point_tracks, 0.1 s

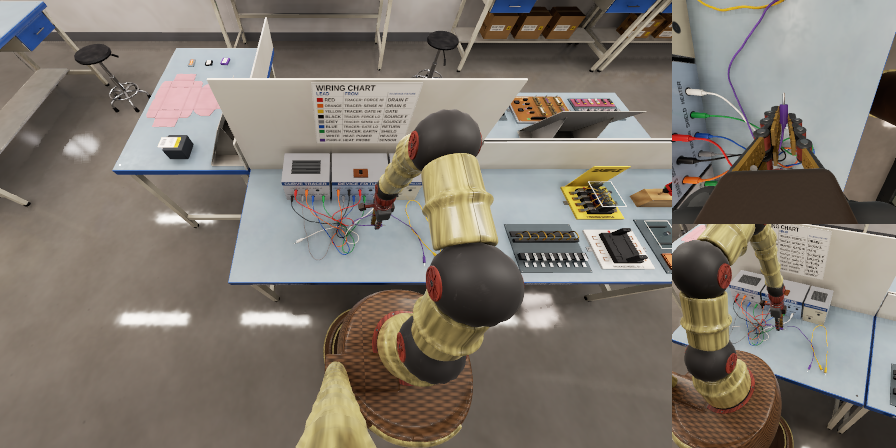R 182 2 1068, 2 44 90, 12 89 -44, 11. Base. Head 0 63. Camera 1086, 0 -45 -89
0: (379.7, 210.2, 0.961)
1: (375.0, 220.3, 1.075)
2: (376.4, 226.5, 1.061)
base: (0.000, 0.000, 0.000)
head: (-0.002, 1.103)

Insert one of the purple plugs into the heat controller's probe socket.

0: (387.0, 205.3, 0.970)
1: (381.6, 215.9, 1.084)
2: (384.7, 220.6, 1.073)
